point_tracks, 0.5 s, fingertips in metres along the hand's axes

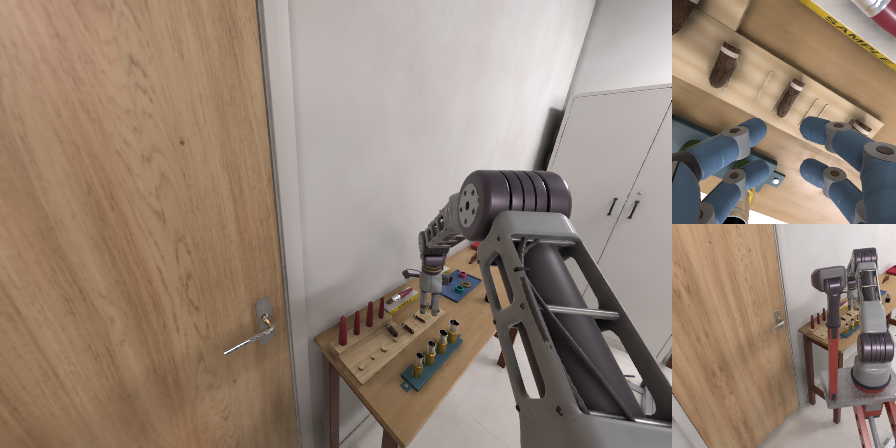R 324 291 786, 8 93 36, 34 -36 87, 24, tips 18 -20 147, 18 20 146, -18 20 146, -18 -20 146. Base. Camera 617, 0 -94 -34
0: (429.6, 277.1, 0.743)
1: (427.4, 310.3, 0.767)
2: (427.2, 301.7, 0.805)
3 thumb: (0.018, -0.020, 0.147)
4 index: (0.018, 0.020, 0.146)
5 middle: (-0.018, 0.020, 0.146)
6 ring: (-0.018, -0.020, 0.146)
base: (0.000, 0.000, 0.000)

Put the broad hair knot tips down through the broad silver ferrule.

0: (430.1, 271.6, 0.812)
1: (424.3, 301.9, 0.838)
2: (428.8, 295.8, 0.869)
6 ring: (-0.018, -0.021, 0.147)
